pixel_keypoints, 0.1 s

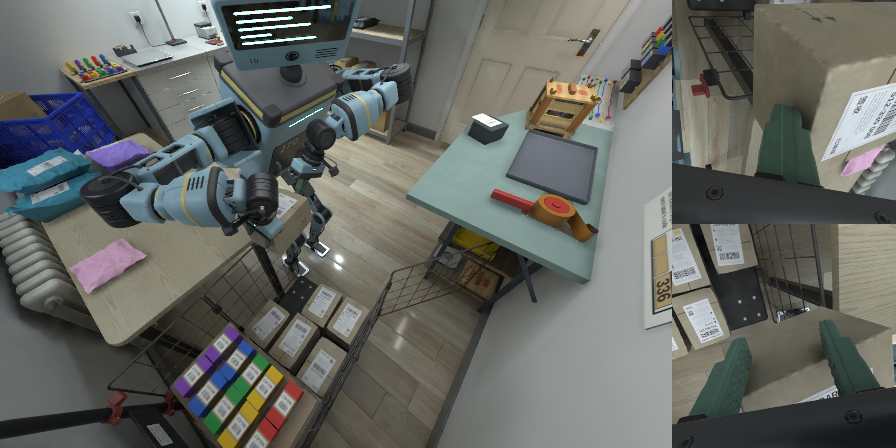R -223 39 689, -29 50 81, -80 -59 8, 54. L -127 -102 797, -40 78 49, -56 21 -80, 0. Base. Camera 1490, -2 -64 -77

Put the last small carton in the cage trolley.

R426484504432527504415507503 L474406496457455488464453498 B501501505
